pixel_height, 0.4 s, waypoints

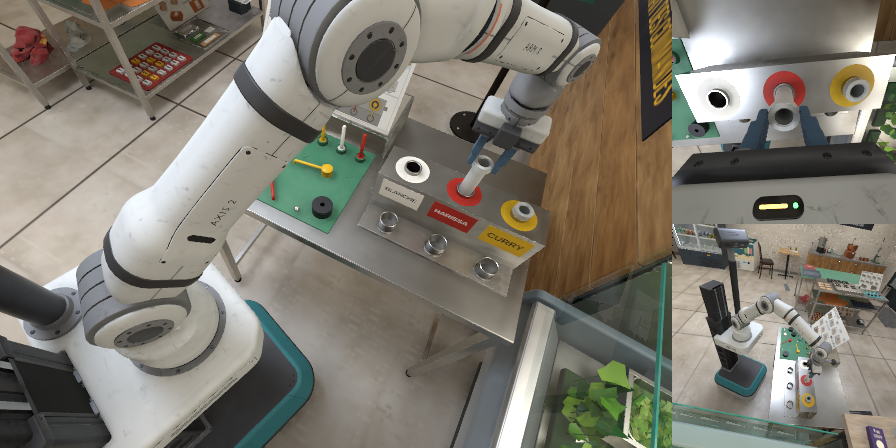R 337 459 439, 0 100 0, 89 0 -46, 39. Base. Camera 687, 7 85 52, 100 -9 0

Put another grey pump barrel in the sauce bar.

R469182162500500499461 B500500500
